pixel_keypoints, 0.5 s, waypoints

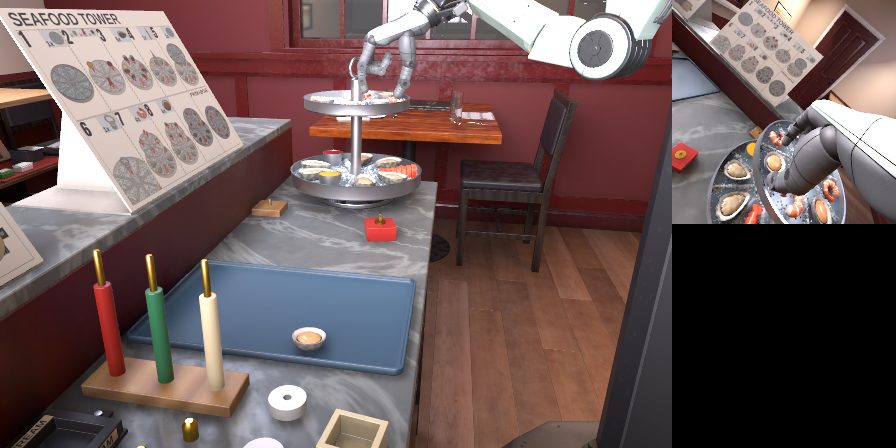R 94 -287 1124, -15 92 35, -99 -13 -9, 33, tips 20 19 149, 20 90 150, 8 53 89, -13 48 79. Base. Camera 404, 0 -93 -36

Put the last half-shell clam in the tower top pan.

R542207411544308416520303411t500504500i500500500m500500500r500500500
